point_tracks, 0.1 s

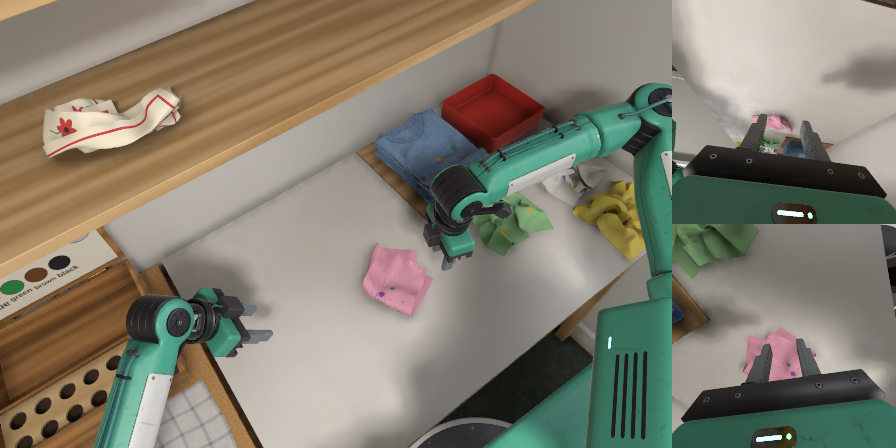R 217 65 948, 6 56 82, 28 78 -56, 36. L -143 179 840, 52 19 83, -57 -64 51, 50. Base. Camera 938, -7 -58 -81
0: (449.8, 221.4, 0.849)
1: (436.1, 243.5, 0.963)
2: (447.2, 266.1, 0.932)
10: (205.7, 320.4, 0.741)
11: (246.6, 307.6, 0.858)
12: (265.3, 336.5, 0.823)
base: (0.000, 0.000, 0.000)

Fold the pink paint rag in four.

0: (456.3, 220.5, 0.852)
1: (440.2, 243.8, 0.966)
2: (454.9, 265.0, 0.935)
10: (205.6, 320.4, 0.741)
11: (246.6, 307.6, 0.858)
12: (265.3, 336.5, 0.823)
